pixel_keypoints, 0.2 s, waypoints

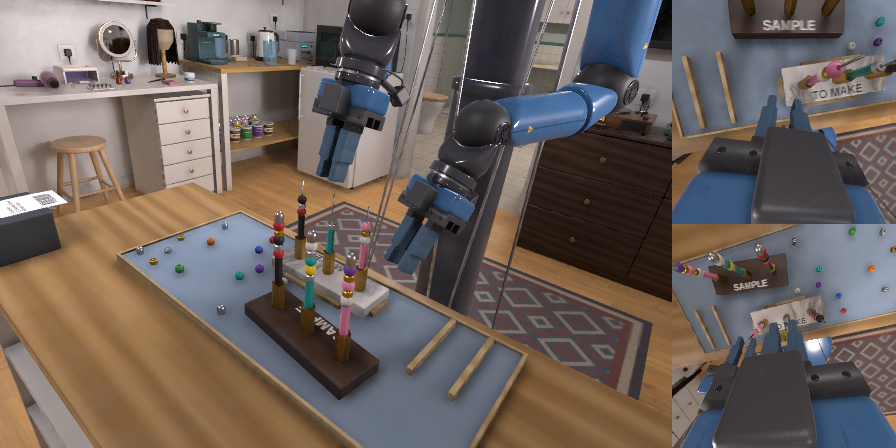R -6 -77 592, -27 93 23, -72 -36 59, 14. L 98 54 611, -49 86 14, -52 -42 74, 22. Base. Camera 404, 7 -89 -45

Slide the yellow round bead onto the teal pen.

R518306506502434508488425503 L606448500555542500573562500
